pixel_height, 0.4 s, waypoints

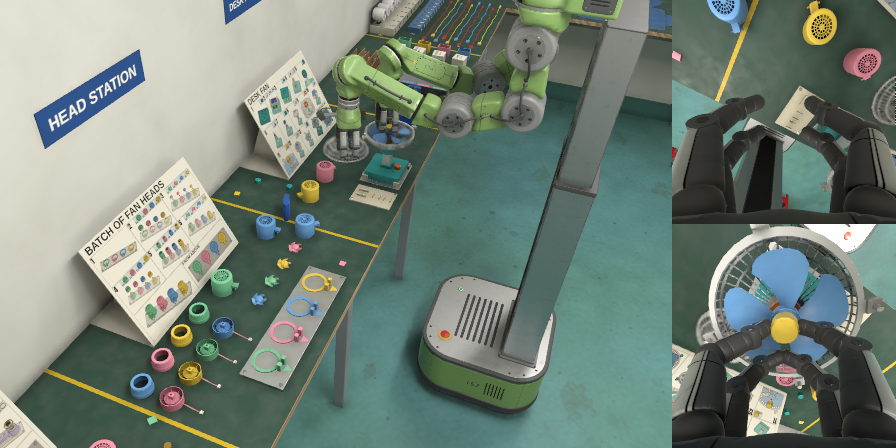R 186 1012 1708, -1 100 4, 17 4 -98, 19, tips 19 -17 145, 18 19 145, -18 3 145, -18 -6 145. L 58 977 1513, 0 100 0, -13 0 99, 39, tips 18 28 146, 18 -27 147, -18 -28 146, -18 28 147. Base. Camera 1197, 2 64 77, 100 -3 0

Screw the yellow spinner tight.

R384125186500527500485t500534479i500452465m500455457r500546459 L346149219500500500501t500500501i500501500m500500500r500500499 B500500500
